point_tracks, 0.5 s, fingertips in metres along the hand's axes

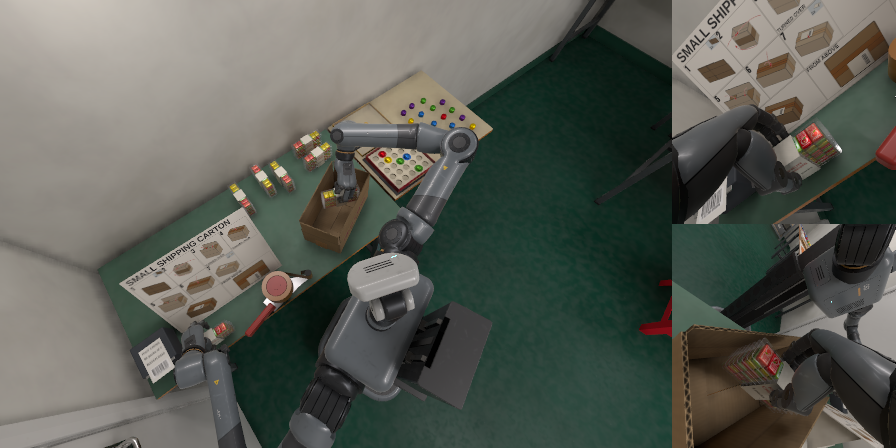R 18 -114 1133, -32 47 82, 27 88 -40, 32, tips 16 22 123, 26 70 125, 6 70 124, -14 43 56. L -423 377 1036, 2 40 92, 58 74 -34, 53, tips 17 -12 123, 27 -81 125, 6 -81 125, -13 -40 67. Base. Camera 1968, -2 -40 -92
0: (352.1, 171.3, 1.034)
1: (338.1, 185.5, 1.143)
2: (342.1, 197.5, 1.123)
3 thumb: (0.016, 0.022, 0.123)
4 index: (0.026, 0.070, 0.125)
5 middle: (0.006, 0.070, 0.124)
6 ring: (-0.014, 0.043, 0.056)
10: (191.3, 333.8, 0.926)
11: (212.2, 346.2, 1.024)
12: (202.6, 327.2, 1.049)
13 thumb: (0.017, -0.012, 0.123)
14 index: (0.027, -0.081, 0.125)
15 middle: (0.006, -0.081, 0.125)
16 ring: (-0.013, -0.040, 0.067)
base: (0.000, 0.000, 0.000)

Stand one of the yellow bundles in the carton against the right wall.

0: (353.6, 176.5, 1.034)
1: (342.5, 186.1, 1.149)
2: (340.0, 194.7, 1.135)
3 thumb: (0.017, 0.040, 0.119)
4 index: (0.025, 0.061, 0.123)
5 middle: (0.006, 0.062, 0.121)
6 ring: (-0.013, 0.043, 0.056)
10: (191.2, 334.1, 0.926)
11: (212.2, 346.5, 1.023)
12: (202.6, 327.4, 1.048)
